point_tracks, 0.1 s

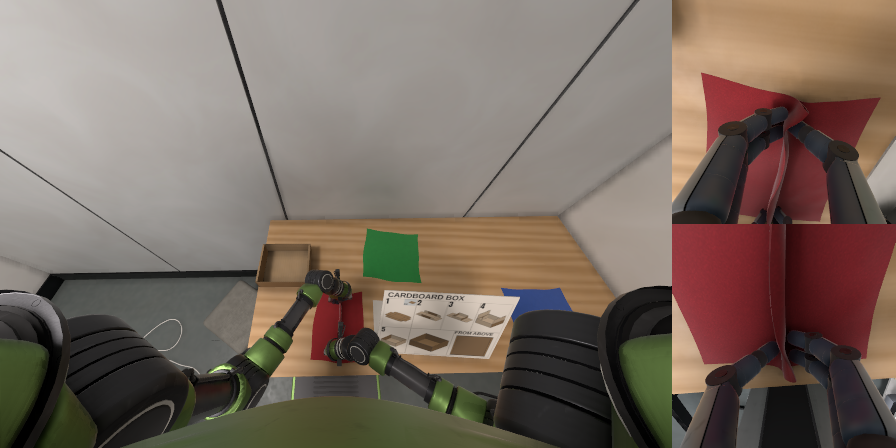R 10 477 829, 0 56 83, 100 -1 1, 8, tips 0 -13 146, 12 12 147, -12 12 146. L 13 316 939, -1 56 83, 100 -1 1, 0, tips 0 11 146, 12 -4 147, -12 -5 147. Base. Camera 971, 0 -56 -83
0: (338.1, 348.5, 0.730)
1: (333.9, 351.8, 0.829)
2: (341.5, 351.8, 0.829)
3: (0.000, -0.013, 0.146)
4: (0.012, 0.012, 0.147)
5: (-0.012, 0.012, 0.146)
10: (338.8, 289.3, 0.839)
11: (340.6, 298.3, 0.939)
12: (335.8, 298.3, 0.938)
13: (0.000, 0.011, 0.146)
14: (0.012, -0.004, 0.147)
15: (-0.012, -0.005, 0.147)
base: (0.000, 0.000, 0.000)

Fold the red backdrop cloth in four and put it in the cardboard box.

0: (338.3, 348.8, 0.733)
1: (335.3, 352.1, 0.832)
2: (340.9, 352.0, 0.832)
3: (0.000, -0.007, 0.146)
4: (0.012, 0.007, 0.147)
5: (-0.012, 0.007, 0.146)
10: (338.7, 289.9, 0.842)
11: (340.3, 298.9, 0.941)
12: (335.6, 298.9, 0.941)
13: (0.000, 0.006, 0.144)
14: (0.012, -0.001, 0.146)
15: (-0.012, -0.001, 0.146)
